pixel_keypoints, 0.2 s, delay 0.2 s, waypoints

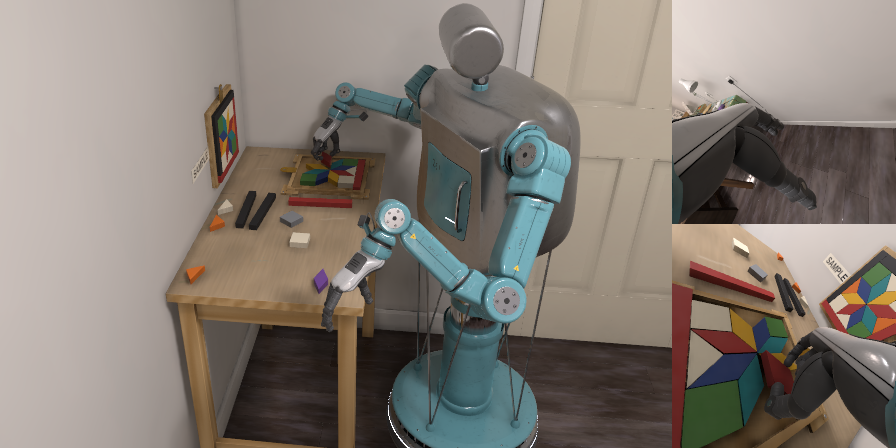R -34 -216 2271, 1 86 51, -80 32 -51, 18, tips 17 23 107, 18 68 108, 6 44 63. L 25 181 1426, 1 85 53, 76 -35 55, 96, tips 15 12 123, 21 -106 124, 4 -106 125. Base. Camera 1052, 0 -85 -53

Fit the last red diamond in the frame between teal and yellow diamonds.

R488357502493406501486409504t500510496i502489495m500500500 L511557500531611500490646500 B500500500
